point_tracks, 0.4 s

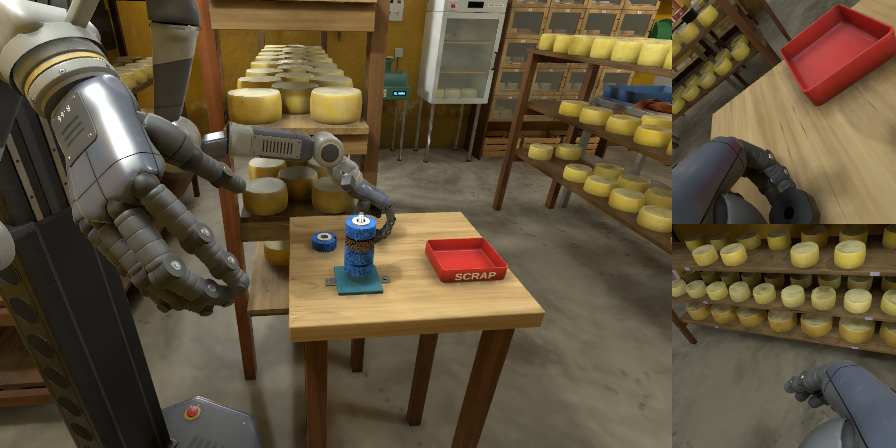R -84 2 309, 61 51 60, 15 67 -73, 96, tips 15 -12 123, 21 106 124, 4 106 125, -13 107 122, -28 104 102. L 89 20 933, -2 88 48, -98 7 -17, 35, tips 15 -21 124, 24 -72 126, 6 -69 125, -10 -43 56, -22 -42 51. Base. Camera 485, 2 -88 -48
0: (78.3, 126.1, 0.237)
1: (232.9, 182.3, 0.351)
2: (226.6, 281.8, 0.267)
3: (0.015, -0.012, 0.123)
4: (0.021, 0.106, 0.124)
5: (0.004, 0.106, 0.125)
6: (-0.013, 0.107, 0.122)
7: (-0.028, 0.104, 0.102)
10: (375.4, 185.5, 0.876)
11: (360.9, 232.3, 0.929)
12: (382.9, 230.6, 0.938)
13: (0.015, -0.021, 0.124)
14: (0.024, -0.072, 0.126)
15: (0.006, -0.069, 0.125)
16: (-0.010, -0.043, 0.056)
17: (-0.022, -0.042, 0.051)
base: (0.000, 0.000, 0.000)

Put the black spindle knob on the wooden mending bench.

0: (78.5, 126.3, 0.237)
1: (233.0, 182.5, 0.351)
2: (226.9, 281.9, 0.267)
10: (375.5, 185.3, 0.877)
11: (359.8, 232.2, 0.929)
12: (384.3, 230.2, 0.939)
13: (0.014, -0.017, 0.125)
14: (0.025, -0.076, 0.126)
15: (0.005, -0.073, 0.125)
16: (-0.011, -0.042, 0.056)
